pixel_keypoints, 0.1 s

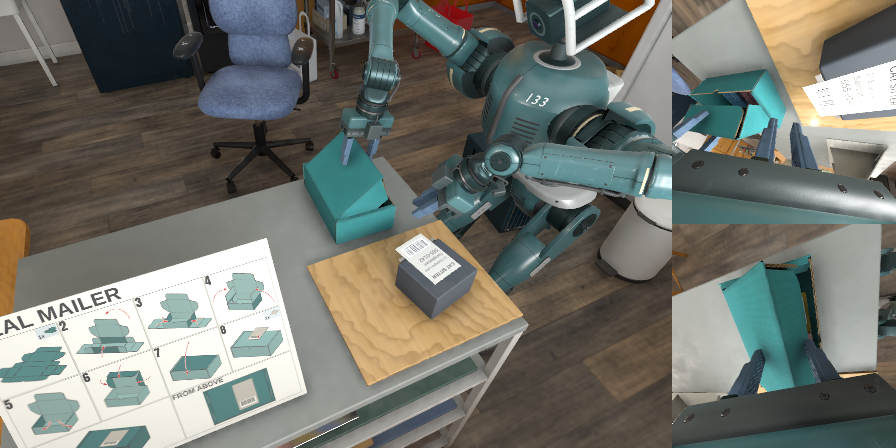R 50 -158 1011, -20 74 64, 90 -11 42, 56. L 173 -35 871, -57 40 72, -15 81 -57, 19. Base. Camera 757, 0 -69 -72

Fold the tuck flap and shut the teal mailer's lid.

R539341520510407512533408513 L626433500582485501582463501
